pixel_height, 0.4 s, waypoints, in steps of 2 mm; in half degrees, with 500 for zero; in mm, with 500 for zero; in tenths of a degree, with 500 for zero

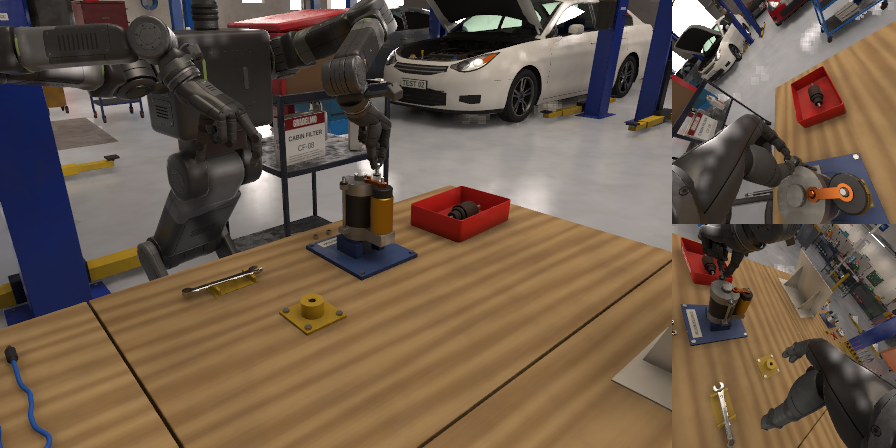R -198 231 871, 0 100 0, 97 0 -23, 92, tips 15 -7 124, 24 100 125, 6 100 125, -10 40 66, -22 39 59. L 86 303 1073, 1 100 1, -55 1 -83, 1, tips 15 -35 124, 16 -58 126, 7 -45 63, -10 -43 56, -22 -42 51. Base. Camera 1312, -1 39 92, 100 2 0

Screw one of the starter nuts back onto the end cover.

R227155541t500500500i500500500m500500500r500500500l500500500 L376165500500500500499t501487496i502514494m500500500r500500500l501501500 B500500500
